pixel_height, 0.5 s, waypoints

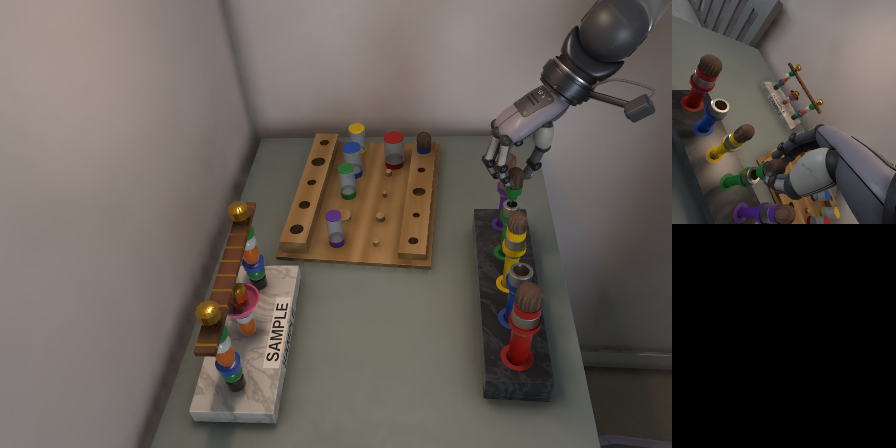R 185 493 593, 0 100 1, -99 0 -17, 15, tips 12 25 105, 20 52 105, 5 53 105, -8 36 47. Base. Camera 687, -7 68 73, 99 10 0

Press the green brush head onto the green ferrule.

R516178185498500500485t500512496i498495498m500494497r500499501 B500500500
